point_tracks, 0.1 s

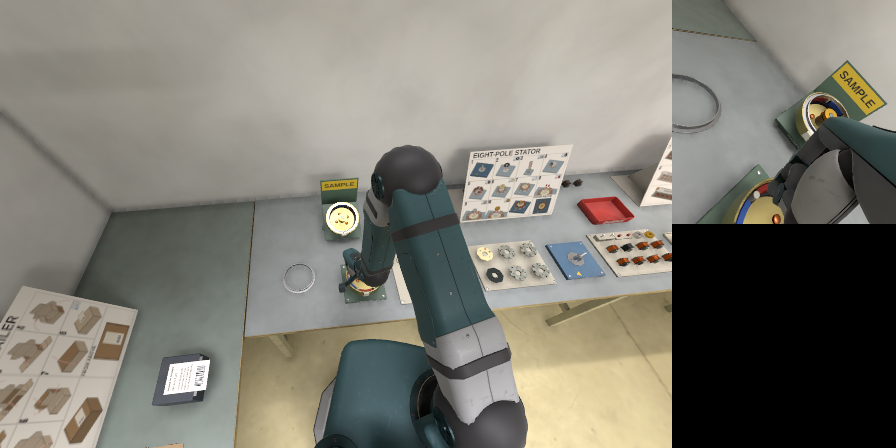R 49 159 932, 0 57 82, -31 -78 54, 0, tips 21 44 81, 18 46 124, 6 43 75. Base. Head 14 55. Camera 1758, 0 -57 -82
0: (351.0, 252.3, 0.833)
1: (350.2, 271.7, 0.926)
2: (348.2, 266.6, 0.937)
3: (0.021, 0.044, 0.081)
4: (0.018, 0.046, 0.124)
5: (0.006, 0.043, 0.075)
base: (0.000, 0.000, 0.000)
head: (0.244, 0.959)

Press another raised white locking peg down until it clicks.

0: (350.1, 255.2, 0.844)
1: (349.4, 274.1, 0.937)
2: (347.5, 269.0, 0.948)
4: (0.017, 0.048, 0.124)
